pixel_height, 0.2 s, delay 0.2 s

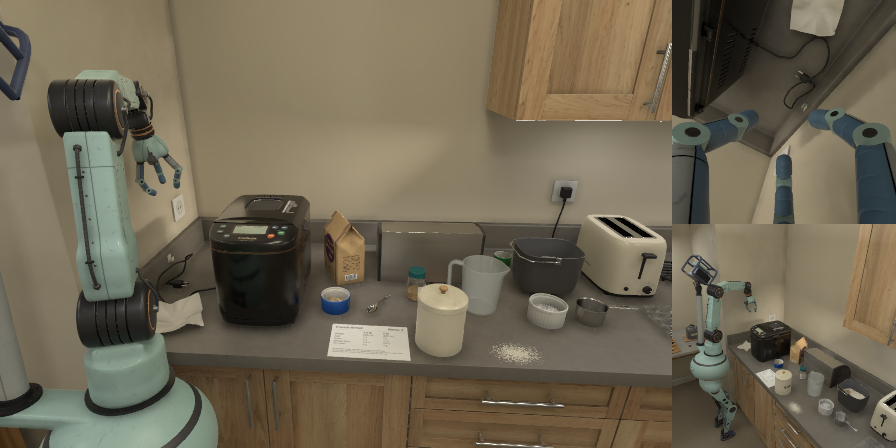R -492 323 1132, 9 96 25, -99 7 10, 56, tips 0 -36 146, 31 18 147, -31 18 147. Base. Camera 699, 0 37 93, 100 1 0

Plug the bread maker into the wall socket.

R165190356495500500501t500500500i500500500m500500500 B500500500
